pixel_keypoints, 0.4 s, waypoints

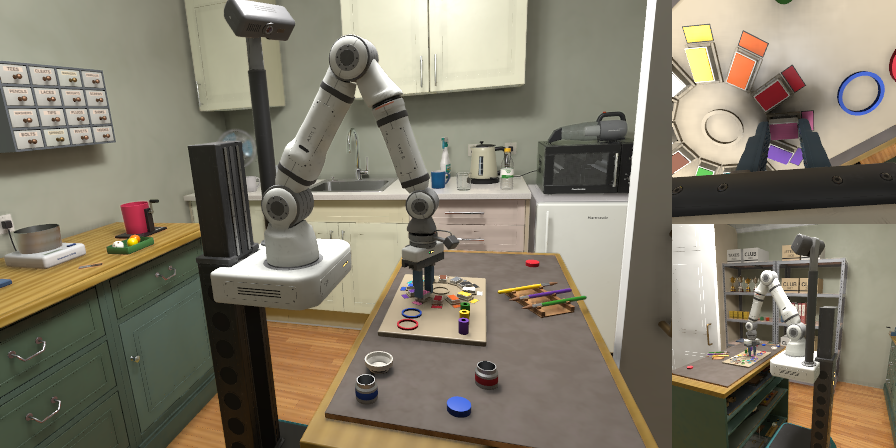R 220 167 1079, 6 97 24, -75 21 -63, 30. Base. Camera 486, -7 -97 -24

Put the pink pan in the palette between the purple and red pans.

R585533500591597498581605503
